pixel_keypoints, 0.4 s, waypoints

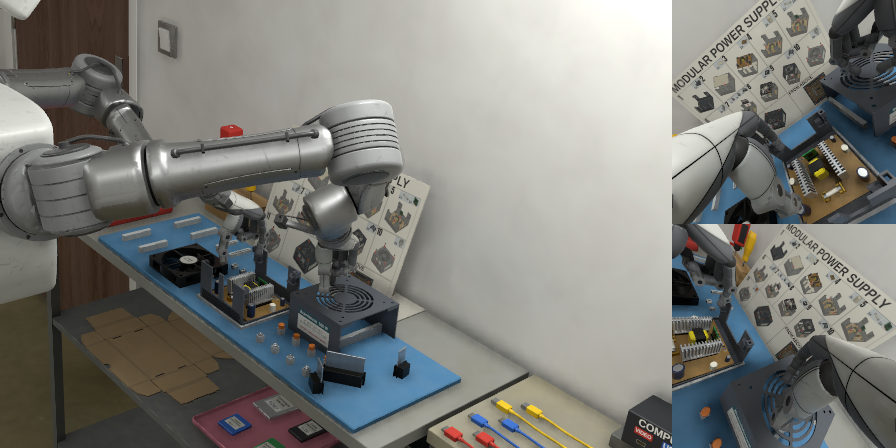R -12 118 1735, -9 91 41, 32 -36 88, 9, tips 17 33 123, 18 69 123, 7 47 80, -11 43 71. L -187 60 1831, -10 91 41, -74 20 -65, 46, tips 12 -8 134, 16 -93 135, 7 -47 80, -11 -44 71. Base. Camera 922, 9 -91 -41

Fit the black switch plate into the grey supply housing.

R498506500490595501495587499t500500500i500499501m500500499r500500500 L410451497392540496421528498t500500500i500500500m500500500r500500499 B500500500
